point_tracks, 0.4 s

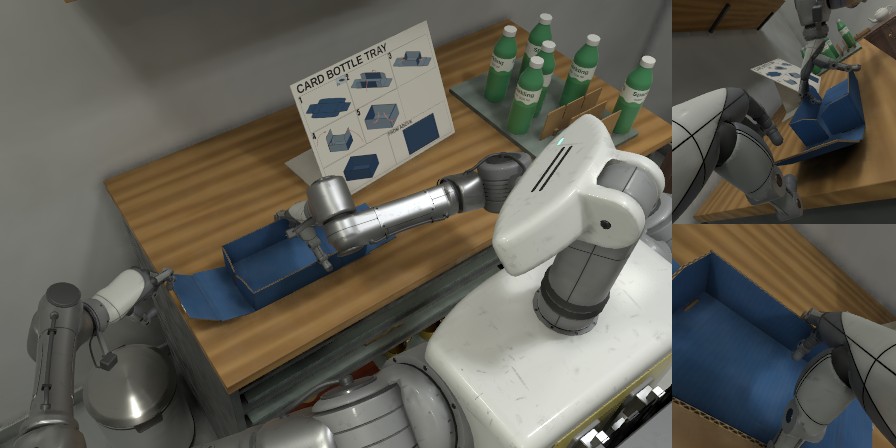R -68 53 1368, 7 74 67, -53 -55 65, 104, tips 6 -33 121, 27 150 109, 6 108 136, -19 149 111. L -332 146 1226, 29 24 93, -49 87 -7, 24, tips 15 -23 122, 17 -79 123, 7 -47 81, -11 -43 71. Base. Camera 1115, 1 -66 -75
0: (297.7, 205.4, 1.288)
1: (318.2, 264.6, 1.328)
2: (289.7, 231.7, 1.409)
3: (0.006, -0.033, 0.121)
4: (0.027, 0.150, 0.109)
5: (0.006, 0.108, 0.136)
6: (-0.019, 0.149, 0.111)
10: (125.7, 289.6, 1.115)
11: (156.8, 308.7, 1.225)
12: (168.4, 288.8, 1.228)
13: (0.015, -0.023, 0.122)
14: (0.017, -0.079, 0.123)
15: (0.007, -0.047, 0.081)
16: (-0.011, -0.043, 0.071)
base: (0.000, 0.000, 0.000)

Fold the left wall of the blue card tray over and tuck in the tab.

0: (297.4, 209.4, 1.297)
1: (318.5, 268.3, 1.335)
2: (290.1, 236.2, 1.417)
3: (0.006, -0.028, 0.124)
4: (0.027, 0.143, 0.116)
5: (0.008, 0.115, 0.134)
6: (-0.018, 0.142, 0.118)
10: (125.2, 294.4, 1.125)
11: (156.0, 313.3, 1.234)
12: (167.7, 293.4, 1.237)
14: (0.017, -0.080, 0.124)
